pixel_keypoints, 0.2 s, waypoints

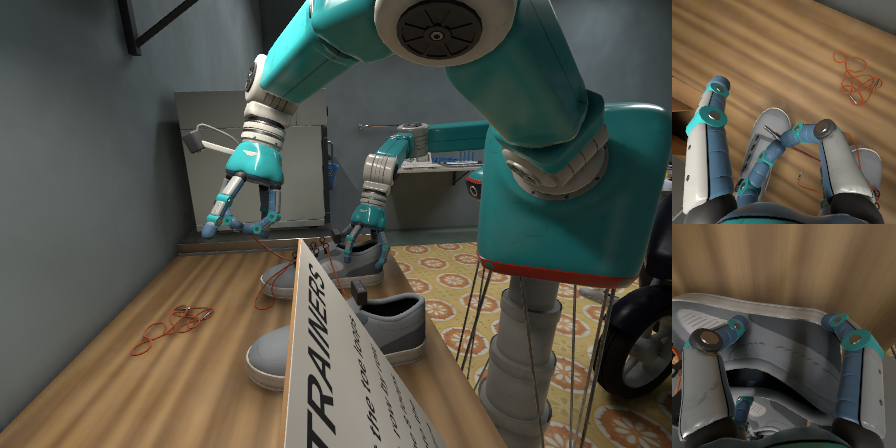R 55 82 758, -23 97 -1, 81 18 -55, 91, tips 0 -57 123, 59 0 123, 0 48 123, -54 0 123. L -136 13 468, -23 97 1, -95 -22 23, 0, tips 0 5 111, 76 0 122, 0 -8 111, -75 0 122. Base. Camera 364, -3 -95 -30

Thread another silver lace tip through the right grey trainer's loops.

R534476501506545496541559506t500536494i455488493m493466491r548488486 L421386486395506486407511486t500484484i500500500m500524474r500500500 B500500500
